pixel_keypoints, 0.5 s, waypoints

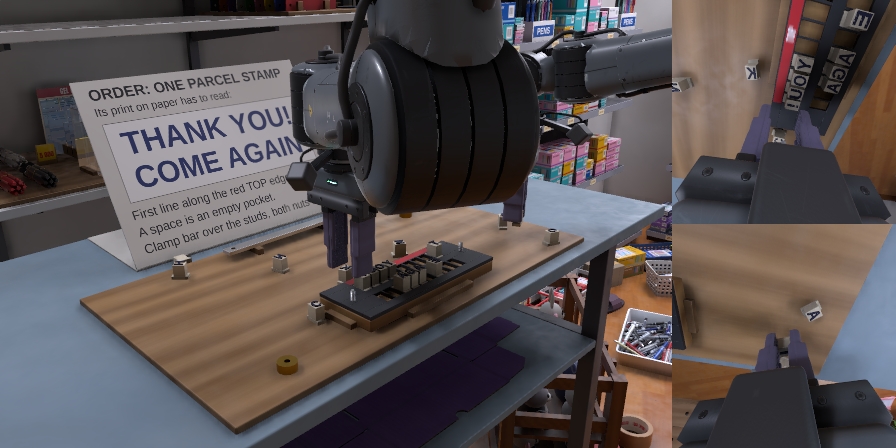R 279 -20 974, 3 94 34, 42 -32 85, 15. L 17 46 774, 3 94 35, 70 23 -68, 32. Base. Camera 1177, -3 -94 -34

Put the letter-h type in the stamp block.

R657347431651472438650466428 L419397547443535553408527534
